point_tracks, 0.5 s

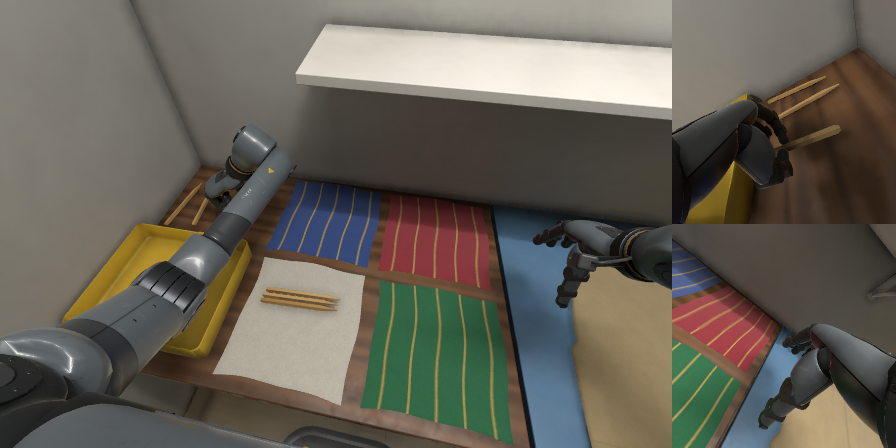R 370 74 511, 0 63 77, 21 -76 62, 96, tips 17 -13 122, 29 106 123, 6 107 125, -18 107 121. L -275 -49 794, 2 63 78, 100 -9 4, 0, tips 17 -34 107, 25 -55 109, 6 -44 65, -13 -42 58. Base. Head 11 50. Camera 628, 0 -64 -77
0: (601.5, 221.5, 0.418)
1: (562.3, 297.9, 0.475)
2: (545.5, 239.7, 0.547)
3: (0.017, -0.013, 0.122)
4: (0.029, 0.106, 0.123)
5: (0.006, 0.107, 0.125)
6: (-0.018, 0.107, 0.121)
10: (215.4, 169.4, 0.700)
11: (234.4, 204.1, 0.794)
12: (226.7, 204.7, 0.793)
13: (0.017, -0.034, 0.107)
14: (0.025, -0.055, 0.109)
15: (0.006, -0.044, 0.065)
16: (-0.013, -0.042, 0.058)
base: (0.000, 0.000, 0.000)
head: (0.199, 0.881)

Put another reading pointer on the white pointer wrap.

0: (601.5, 221.6, 0.419)
1: (562.3, 297.9, 0.475)
2: (545.5, 239.7, 0.547)
10: (227.9, 166.1, 0.679)
11: (245.7, 202.9, 0.770)
12: (238.2, 202.4, 0.772)
13: (0.018, -0.037, 0.106)
14: (0.025, -0.052, 0.107)
